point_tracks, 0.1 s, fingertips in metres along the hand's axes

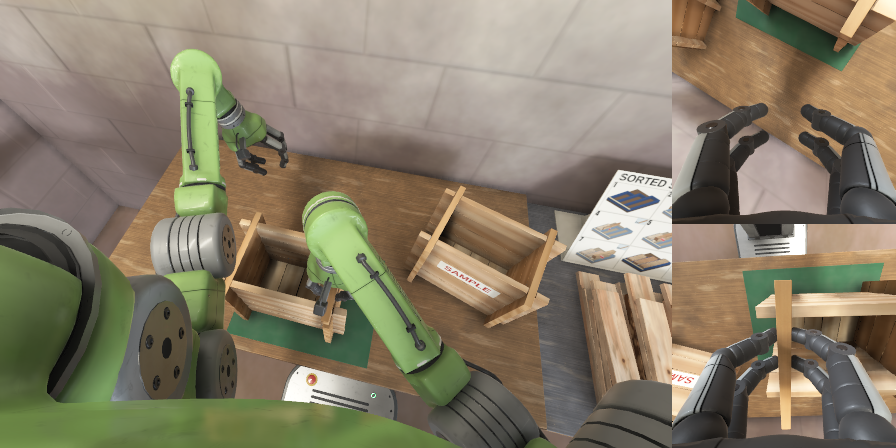R -3 128 628, 0 50 87, -97 -22 13, 8, tips 19 -11 146, 18 13 146, -18 12 146, -18 -12 146. L -158 -153 751, 34 42 84, -93 31 22, 36, tips 18 26 146, 18 -26 147, -18 -26 147, -18 26 146. Base. Head 13 60. Camera 850, 0 -50 -87
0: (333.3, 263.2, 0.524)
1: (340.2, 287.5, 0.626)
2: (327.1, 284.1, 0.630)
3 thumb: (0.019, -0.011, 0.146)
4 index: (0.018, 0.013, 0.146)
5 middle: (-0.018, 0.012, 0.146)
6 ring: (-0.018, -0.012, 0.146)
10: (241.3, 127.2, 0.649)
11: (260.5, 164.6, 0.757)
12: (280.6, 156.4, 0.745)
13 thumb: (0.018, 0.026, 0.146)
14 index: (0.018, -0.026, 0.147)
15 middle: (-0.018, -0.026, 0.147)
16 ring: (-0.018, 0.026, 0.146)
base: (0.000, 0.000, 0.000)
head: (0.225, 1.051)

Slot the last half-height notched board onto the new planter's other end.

0: (333.8, 264.3, 0.527)
1: (338.8, 287.8, 0.630)
2: (329.3, 285.5, 0.632)
3 thumb: (0.019, 0.021, 0.125)
4 index: (0.018, -0.033, 0.113)
5 middle: (-0.018, -0.030, 0.115)
6 ring: (-0.018, 0.030, 0.116)
10: (241.3, 127.2, 0.649)
11: (260.5, 164.6, 0.757)
12: (280.8, 156.4, 0.745)
13 thumb: (0.018, 0.025, 0.146)
